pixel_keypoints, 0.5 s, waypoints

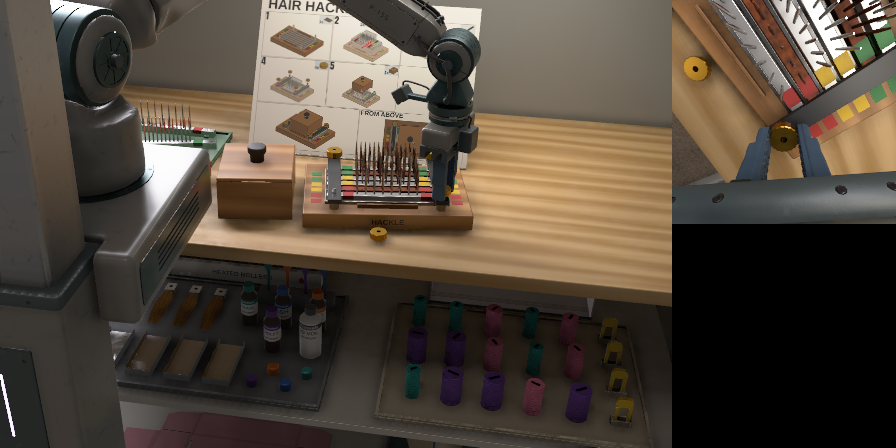R 175 -58 1419, -1 87 49, 49 -42 76, 26. Base. Camera 716, 2 -87 -49

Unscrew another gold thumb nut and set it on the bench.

R610341499609447507600440492 B500500500
